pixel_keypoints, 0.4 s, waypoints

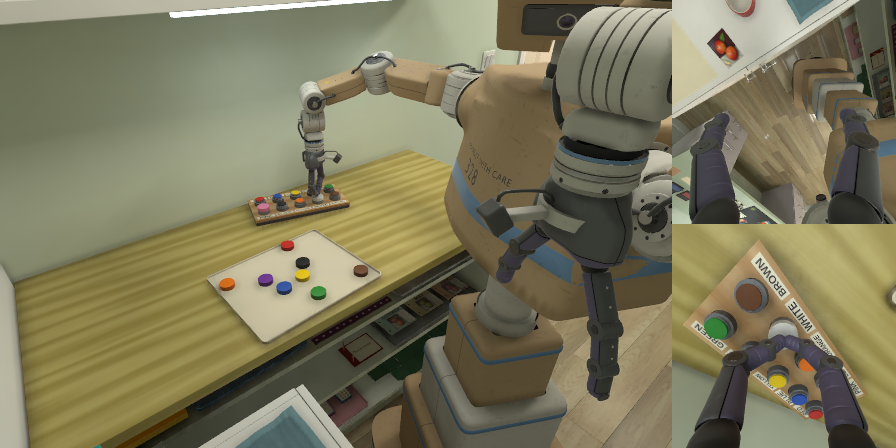R -62 -105 1328, 3 85 52, -36 50 -79, 0, tips 0 -5 145, 0 6 146. L 203 92 396, 3 85 52, -17 -51 84, 126, tips 0 75 146, 0 -74 147. Base. Camera 661, -3 -85 -52

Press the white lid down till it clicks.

R479403503482452503480456503t500535474i500452457 L741480500667571500759733500 B500500500
